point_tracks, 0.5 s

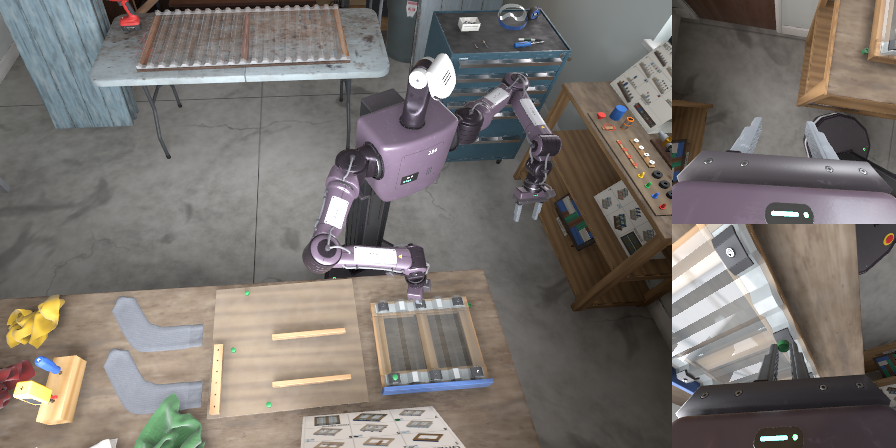R 295 261 1416, 23 62 75, 27 -78 56, 16. L 713 -27 1501, 5 84 55, -99 11 -9, 62. Base. Camera 1404, 2 -58 -82
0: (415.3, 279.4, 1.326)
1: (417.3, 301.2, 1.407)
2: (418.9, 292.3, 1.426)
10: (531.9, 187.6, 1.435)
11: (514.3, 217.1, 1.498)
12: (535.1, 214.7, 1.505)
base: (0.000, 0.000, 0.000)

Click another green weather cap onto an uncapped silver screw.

0: (416.2, 279.3, 1.327)
1: (418.6, 298.8, 1.412)
2: (419.4, 293.8, 1.423)
10: (531.6, 187.5, 1.435)
11: (514.0, 216.9, 1.497)
12: (534.8, 214.6, 1.504)
